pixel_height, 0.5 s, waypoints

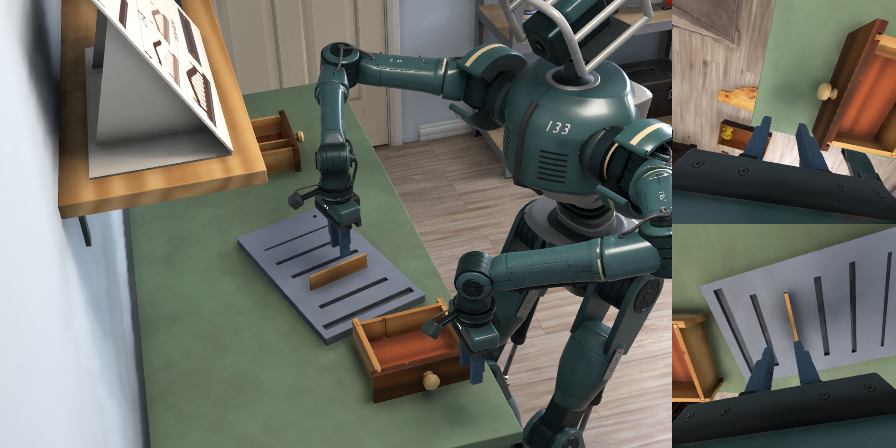R -61 1161 1540, 0 100 -1, -49 1 87, 28. L 165 1162 1170, -1 100 1, -28 -1 96, 36. Base. Camera 1281, -4 58 81, 100 6 0

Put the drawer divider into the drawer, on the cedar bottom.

R334250095500498501500 L470367119500500500500 B500500500
